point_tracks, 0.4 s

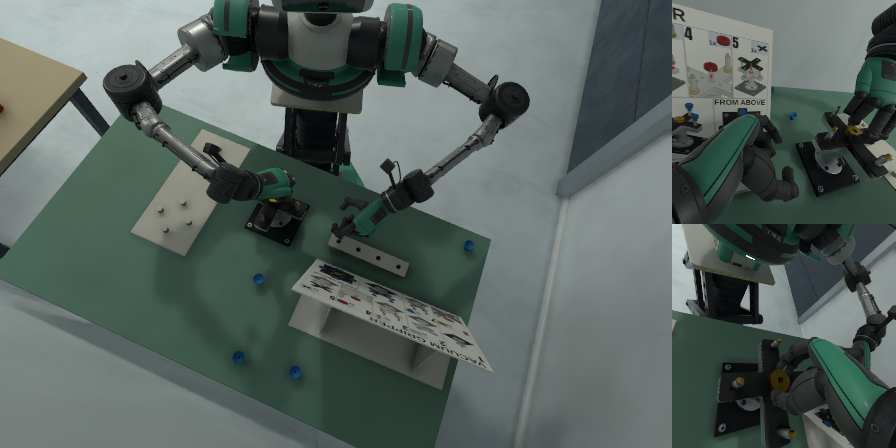R -156 -74 941, -8 37 93, 81 -52 28, 29, tips 15 25 124, 24 69 125, 6 68 125, -10 40 61, -21 40 55. L 0 -19 958, -76 -5 65, 38 -85 37, 24, tips 16 -20 107, 17 -74 107, 7 -44 74, -9 -40 66, -21 -39 59. Base. Camera 1004, 8 -37 -92
0: (268.9, 169.9, 0.830)
1: (264.6, 198.7, 0.934)
2: (281.2, 189.0, 0.948)
3: (0.015, 0.025, 0.124)
4: (0.024, 0.069, 0.125)
5: (0.006, 0.068, 0.125)
6: (-0.010, 0.040, 0.061)
7: (-0.021, 0.040, 0.055)
10: (373.5, 217.6, 0.879)
11: (338.1, 208.6, 0.966)
12: (331.7, 223.0, 0.949)
13: (0.016, -0.020, 0.107)
14: (0.017, -0.074, 0.107)
15: (0.007, -0.044, 0.074)
16: (-0.009, -0.040, 0.066)
17: (-0.021, -0.039, 0.059)
base: (0.000, 0.000, 0.000)

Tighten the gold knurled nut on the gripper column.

0: (268.9, 169.8, 0.831)
1: (266.3, 192.1, 0.942)
2: (279.2, 195.5, 0.941)
3: (0.016, 0.036, 0.122)
4: (0.023, 0.064, 0.124)
5: (0.006, 0.065, 0.124)
6: (-0.010, 0.040, 0.058)
7: (-0.021, 0.039, 0.053)
10: (373.3, 217.3, 0.879)
11: (338.0, 208.3, 0.966)
12: (331.5, 222.7, 0.949)
13: (0.017, -0.019, 0.106)
16: (-0.010, -0.040, 0.065)
17: (-0.021, -0.039, 0.060)
